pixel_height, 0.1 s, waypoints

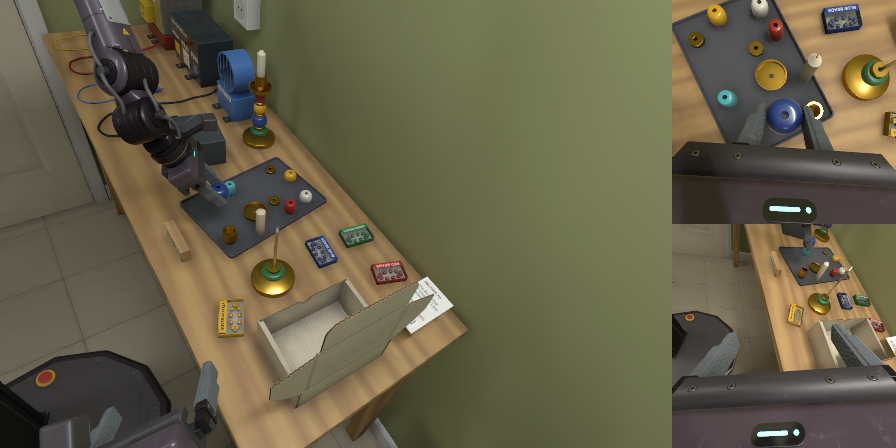R -118 502 153, -9 57 82, 85 -38 36, 110. L -141 608 592, 53 84 13, 25 0 -97, 40. Base. Camera 713, 13 74 66, 99 -17 0

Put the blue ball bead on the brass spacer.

R160396211 L236196162500508500495 B499500500
